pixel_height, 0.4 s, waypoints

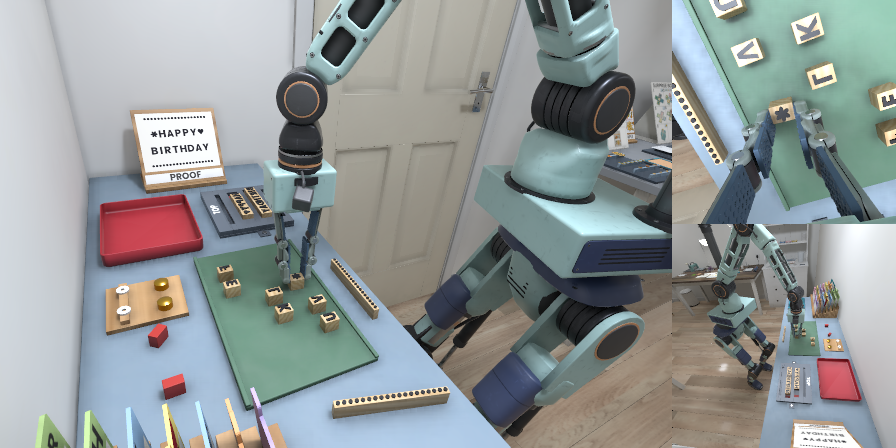R -33 381 526, 0 100 -1, -92 0 -39, 23. Base. Camera 427, 4 48 87, 100 -9 0

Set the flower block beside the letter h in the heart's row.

R291243081500500500490 B500500500
